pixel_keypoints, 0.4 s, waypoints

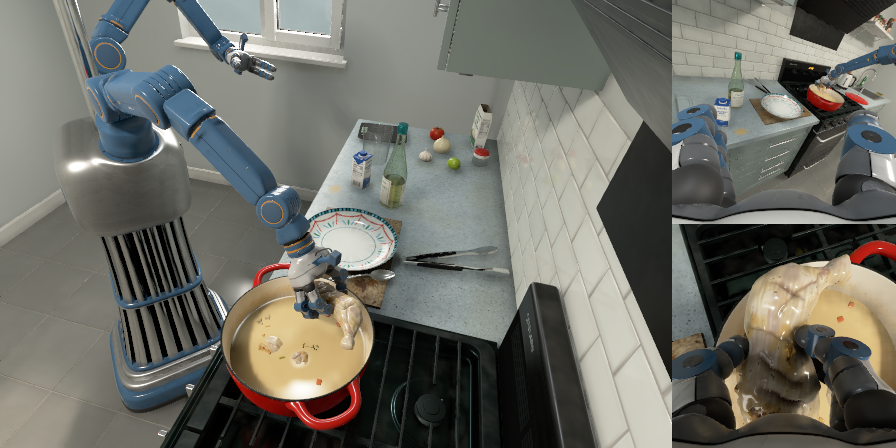R -16 156 840, 43 87 22, -60 46 -65, 47, tips 0 -42 115, 15 19 118, -16 36 117. L -283 -533 1398, 65 54 -53, -68 10 -73, 115, tips 0 72 116, 15 -71 117, -15 -71 117. Camera 1720, 5 -79 -61

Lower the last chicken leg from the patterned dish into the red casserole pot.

R466569540497629537482651550t500525491i500478486m501481493 L399251500
